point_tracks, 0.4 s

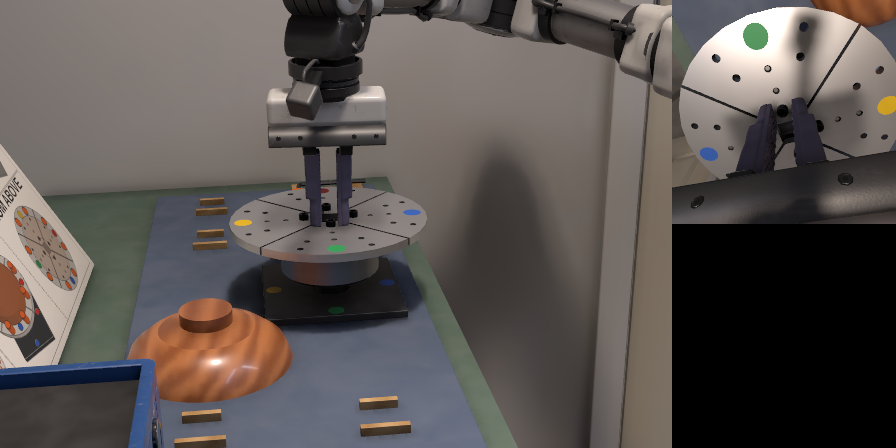R -6 -12 1001, 2 94 35, -100 3 0, 15. Camera 446, -3 -94 -35
0: (325.2, 91.5, 0.959)
1: (346.4, 210.6, 1.001)
2: (310.5, 211.6, 1.001)

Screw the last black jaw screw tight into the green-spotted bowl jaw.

0: (325.1, 91.7, 0.960)
1: (339.0, 206.1, 1.015)
2: (318.4, 216.5, 0.988)
